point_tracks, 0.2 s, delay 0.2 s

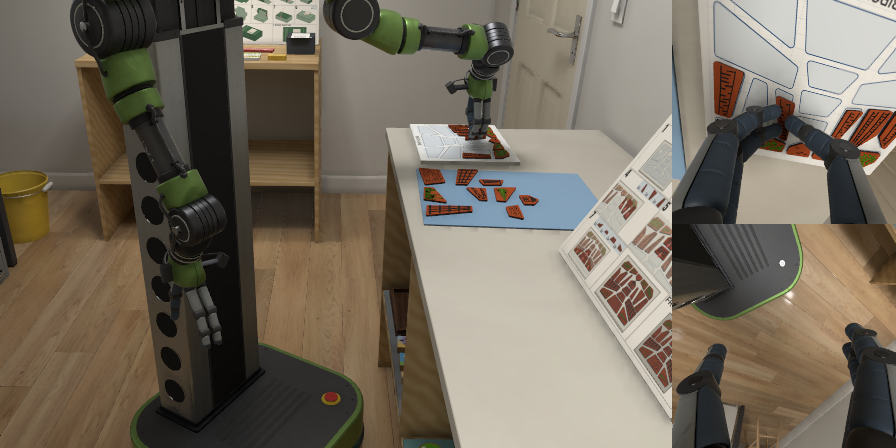R -271 191 1206, 4 95 30, 64 21 -74, 126, tips 0 -75 146, 12 74 147, -12 74 147. L 345 -230 1589, 0 90 43, -14 -43 89, 3, tips 0 10 144, 12 -12 146, -12 -9 146. Base. Camera 1347, 1 -90 -43
0: (184.0, 265.0, 1.170)
1: (173.9, 312.2, 1.260)
2: (210.5, 337.4, 1.152)
3: (0.000, -0.075, 0.146)
4: (0.012, 0.074, 0.147)
5: (-0.012, 0.074, 0.147)
10: (478.4, 82.4, 1.537)
11: (472.0, 129.1, 1.599)
12: (475.1, 131.9, 1.578)
13: (0.000, 0.010, 0.144)
14: (0.012, -0.012, 0.146)
15: (-0.012, -0.009, 0.146)
base: (0.000, 0.000, 0.000)

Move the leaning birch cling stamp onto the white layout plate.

0: (184.1, 265.0, 1.170)
1: (173.9, 312.2, 1.260)
2: (210.5, 337.4, 1.152)
10: (477.6, 88.3, 1.541)
11: (471.0, 134.9, 1.602)
12: (473.6, 137.4, 1.584)
13: (0.000, 0.003, 0.142)
14: (0.012, -0.005, 0.144)
15: (-0.012, -0.004, 0.143)
